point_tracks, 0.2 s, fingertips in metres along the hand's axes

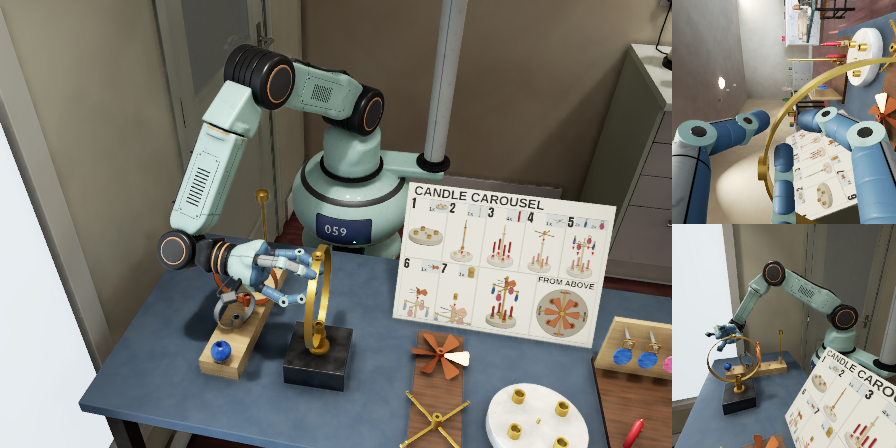R -43 95 989, 95 19 -24, 15 39 91, 28, tips 0 -22 146, 19 11 147, -19 11 147. Base. Camera 1769, 1 -80 -60
0: (247.3, 263.0, 1.018)
1: (307.6, 272.9, 0.967)
2: (312.8, 281.4, 1.011)
3 thumb: (0.000, -0.022, 0.146)
4 index: (0.019, 0.011, 0.147)
5 middle: (-0.019, 0.011, 0.147)
base: (0.000, 0.000, 0.000)

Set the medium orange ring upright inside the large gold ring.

0: (243.7, 262.3, 1.017)
1: (303.8, 272.2, 0.967)
2: (309.2, 280.7, 1.011)
3 thumb: (0.000, -0.023, 0.146)
